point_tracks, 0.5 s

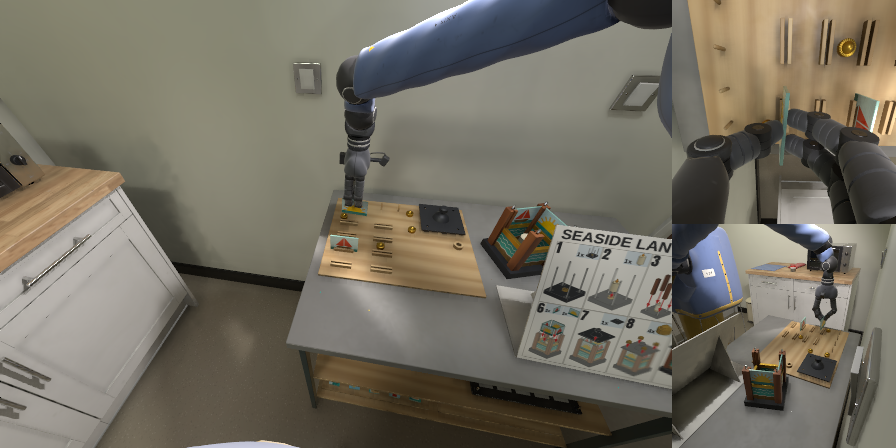R 59 -76 816, 0 73 68, -21 66 -72, 0, tips 0 -11 176, 15 11 178, -15 10 178. Base. Camera 611, 0 -74 -68
0: (356.2, 164.3, 0.735)
1: (354.5, 196.5, 0.824)
2: (353.5, 200.4, 0.809)
3: (0.000, -0.011, 0.176)
4: (0.015, 0.011, 0.178)
5: (-0.015, 0.010, 0.178)
base: (0.000, 0.000, 0.000)

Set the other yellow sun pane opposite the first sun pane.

0: (407.2, 147.3, 0.655)
1: (399.9, 185.4, 0.743)
2: (397.3, 188.8, 0.730)
3: (0.000, 0.001, 0.171)
4: (0.015, 0.001, 0.173)
5: (-0.015, 0.000, 0.174)
